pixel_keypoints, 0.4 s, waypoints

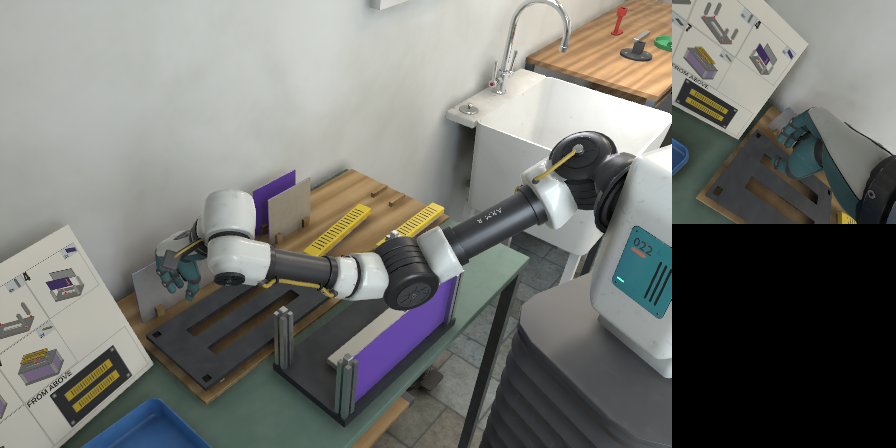R -265 112 1013, -7 79 61, -83 -39 41, 21, tips 15 29 125, 21 65 126, 4 64 125, -13 65 122, -27 67 109. Base. Camera 1742, 4 -80 -60

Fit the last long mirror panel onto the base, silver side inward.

R352439629365522622349509620t500500500i500500500m500500500r500500500l499501501 B500500500
